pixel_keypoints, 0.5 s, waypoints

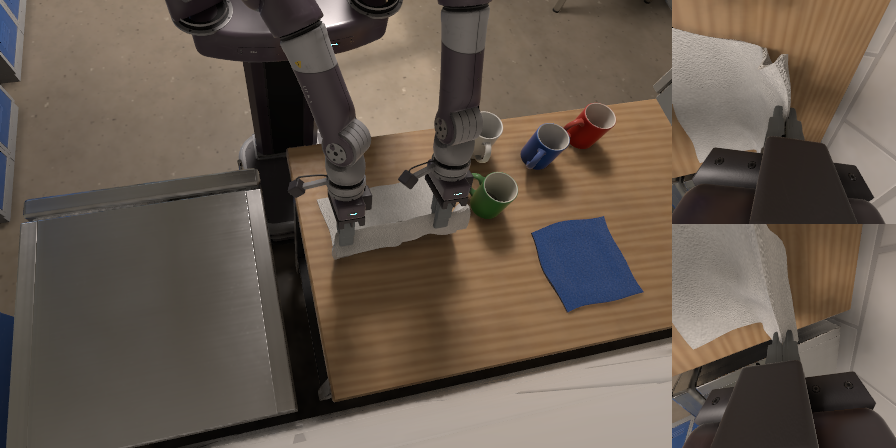R 18 27 884, 1 71 70, 23 68 -70, 3. L 211 -10 914, 2 72 70, 21 68 -70, 6. Camera 987, 7 -39 -92

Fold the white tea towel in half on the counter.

R510508567508563560512578556 L606481565600549558596539553
